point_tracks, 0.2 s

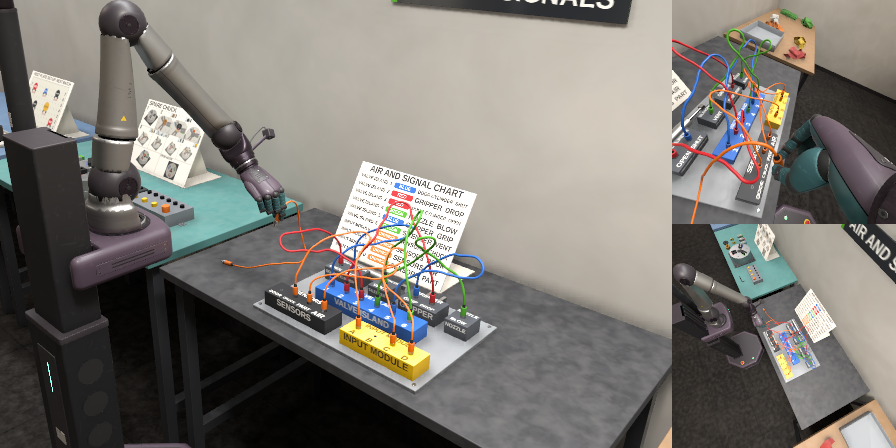R -147 -23 1666, 18 82 55, 65 32 -69, 2, tips 16 34 124, 16 58 125, 7 45 63, -10 44 56, -22 42 50. Base. Camera 1726, 2 -92 -40
0: (265.5, 173.0, 1.600)
1: (274.3, 212.5, 1.673)
2: (279.4, 215.1, 1.658)
3: (0.016, 0.034, 0.124)
4: (0.016, 0.058, 0.125)
5: (0.007, 0.045, 0.063)
6: (-0.010, 0.044, 0.056)
7: (-0.022, 0.042, 0.050)
base: (0.000, 0.000, 0.000)

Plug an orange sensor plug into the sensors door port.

0: (255.9, 179.0, 1.596)
1: (273.6, 213.7, 1.676)
2: (277.8, 216.3, 1.661)
3: (0.018, 0.048, 0.119)
4: (0.018, 0.044, 0.120)
5: (0.006, 0.045, 0.063)
6: (-0.010, 0.043, 0.056)
7: (-0.022, 0.042, 0.051)
